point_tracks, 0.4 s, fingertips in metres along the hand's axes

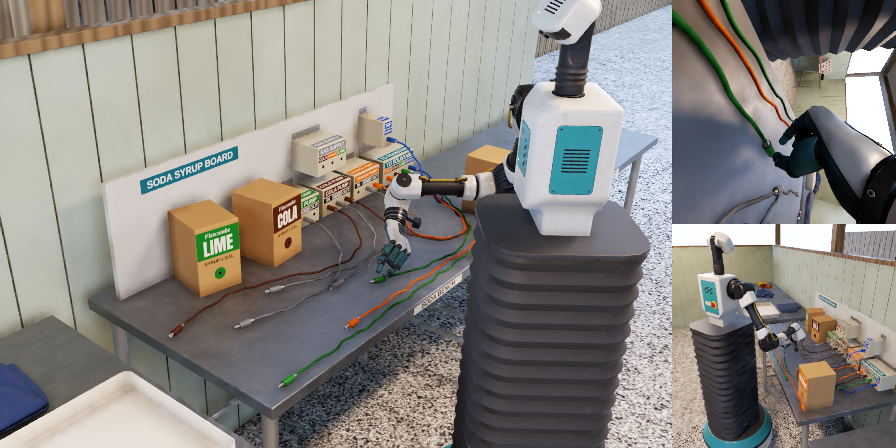R 129 128 2047, -57 82 0, 52 36 -77, 5, tips 15 33 124, 16 62 125, 6 44 73, -10 40 65, -21 39 59. Base. Camera 1053, 1 -90 -44
0: (407.1, 233.8, 2.047)
1: (379.5, 268.0, 2.057)
2: (384.7, 271.6, 2.037)
3 thumb: (0.015, 0.033, 0.124)
4 index: (0.016, 0.062, 0.125)
5 middle: (0.006, 0.044, 0.073)
6 ring: (-0.010, 0.040, 0.065)
7 little: (-0.021, 0.039, 0.059)
base: (0.000, 0.000, 0.000)

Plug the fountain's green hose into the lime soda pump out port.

0: (406.6, 239.2, 2.055)
1: (378.8, 272.9, 2.066)
2: (384.8, 277.2, 2.044)
3 thumb: (0.015, 0.030, 0.125)
4 index: (0.016, 0.064, 0.126)
5 middle: (0.006, 0.044, 0.074)
6 ring: (-0.010, 0.040, 0.066)
7 little: (-0.021, 0.039, 0.060)
